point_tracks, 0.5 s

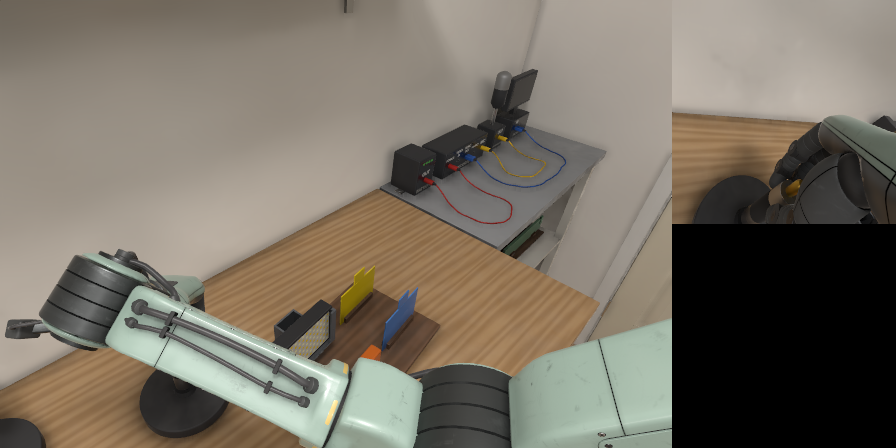R -237 179 614, -3 80 59, 1 -59 80, 15, tips 20 40 148, 31 74 150, 7 73 151, -14 52 67. Base. Camera 641, 3 -81 -59
0: (152.3, 287.2, 0.543)
1: (167.1, 356.7, 0.600)
2: (174.8, 336.5, 0.628)
3: (0.020, 0.040, 0.148)
4: (0.031, 0.074, 0.150)
5: (0.007, 0.073, 0.151)
6: (-0.014, 0.052, 0.067)
base: (0.000, 0.000, 0.000)

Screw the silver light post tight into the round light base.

0: (155.8, 292.2, 0.556)
1: (171.1, 361.1, 0.611)
2: (176.8, 341.1, 0.640)
3: (0.020, 0.039, 0.148)
4: (0.031, 0.075, 0.150)
5: (0.007, 0.074, 0.151)
6: (-0.013, 0.052, 0.067)
base: (0.000, 0.000, 0.001)
